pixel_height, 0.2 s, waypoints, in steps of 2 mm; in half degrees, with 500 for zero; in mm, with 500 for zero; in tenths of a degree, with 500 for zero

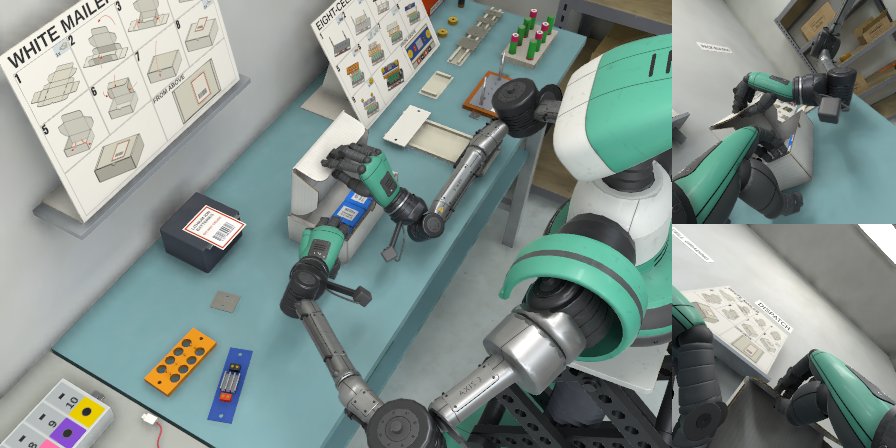R -20 1023 1053, -86 5 50, -7 -100 -4, 0, tips 15 37 124, 22 51 126, 4 50 123, -13 48 122, -27 50 109. L -7 1148 934, 13 86 50, -21 51 -83, 59, tips 15 -10 124, 21 -84 125, 4 -84 125, -13 -85 122, -27 -83 111. Base. Camera 2062, -1 75 66, 100 1 0

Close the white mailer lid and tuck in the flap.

R328166515496500493500t500499500i500501500m500501500r500501500l500502500 L336255454498500499496t500501500i500500500m500508500r500499500l500497499 B500500500
